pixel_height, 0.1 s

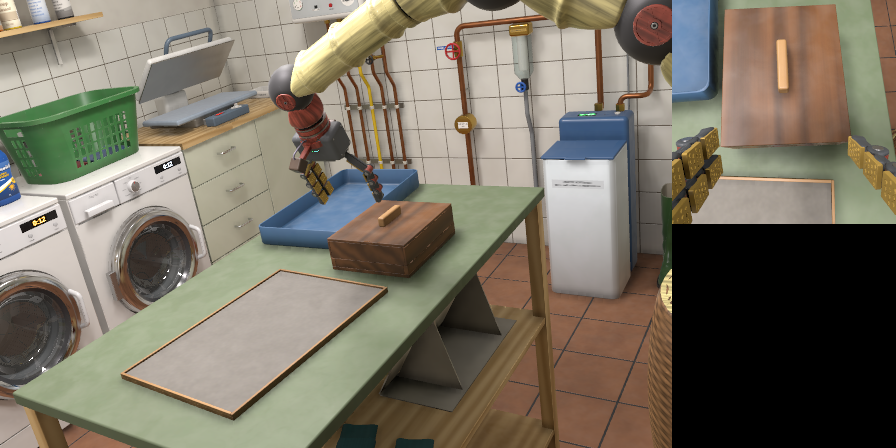R -46 444 1326, 24 90 37, 84 0 -55, 114. Camera 629, -6 35 93, 98 17 0

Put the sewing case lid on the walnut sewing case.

R343195194500500500518
